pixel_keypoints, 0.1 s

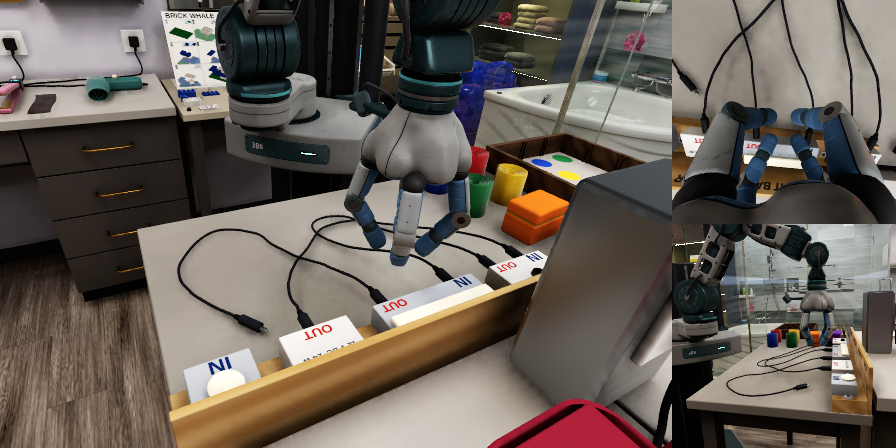R 77 18 486, -6 84 54, 98 15 -12, 33, tips 0 -26 158, 26 0 157, 0 26 158, -27 0 158. Base. Camera 360, 5 -85 -53

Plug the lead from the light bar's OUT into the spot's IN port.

R534380476498523473548530482t500499500i500500500m500500500r499500500 B500500500
